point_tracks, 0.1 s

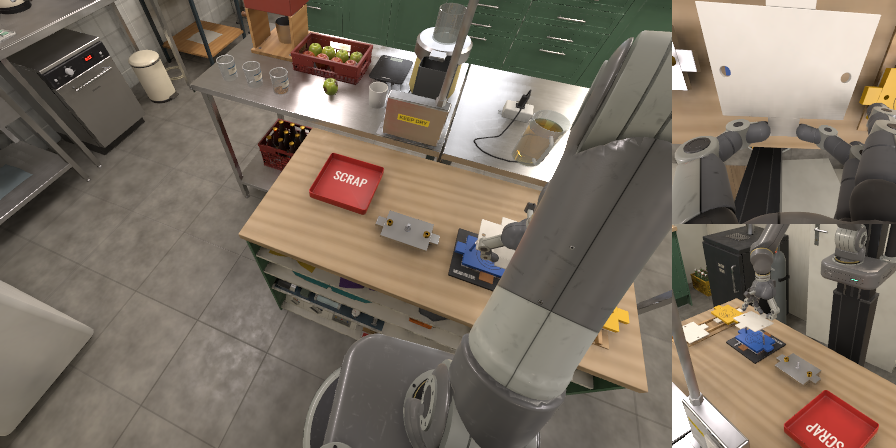R 457 106 821, 1 55 84, 92 32 -22, 31, tips 0 -29 158, 30 112 167, 0 26 161, -30 108 170. Base. Camera 1730, 0 -55 -83
0: (525.4, 239.8, 0.721)
1: (492.7, 258.6, 0.826)
2: (512.3, 265.1, 0.815)
3: (0.000, -0.029, 0.158)
4: (0.030, 0.112, 0.167)
5: (0.000, 0.026, 0.161)
6: (-0.030, 0.108, 0.170)
base: (0.000, 0.000, 0.000)

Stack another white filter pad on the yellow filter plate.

0: (538.9, 241.2, 0.704)
1: (506.4, 261.5, 0.807)
2: (520.7, 266.3, 0.800)
3: (0.000, -0.017, 0.152)
4: (0.030, 0.108, 0.170)
5: (0.000, 0.006, 0.151)
6: (-0.030, 0.105, 0.171)
